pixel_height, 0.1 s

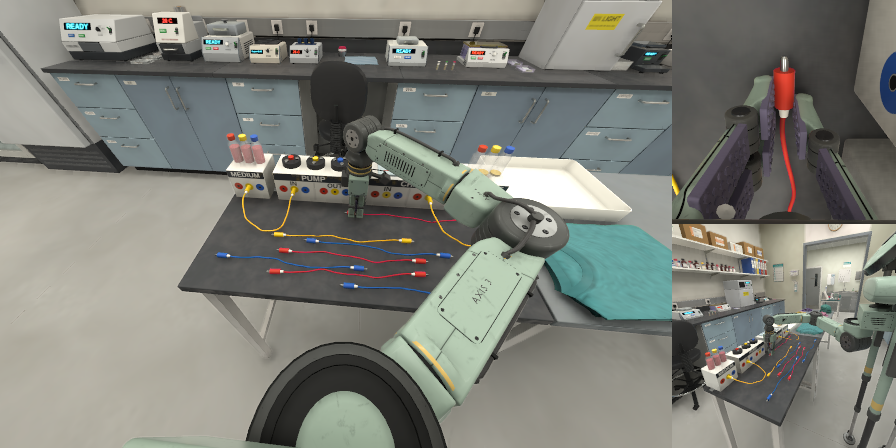R 62 490 513, 0 100 0, 10 0 99, 12. Base. Head 5 47. Camera 510, 0 73 68, 100 0 0

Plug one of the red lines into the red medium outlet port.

R353205039500511500488 B500500500
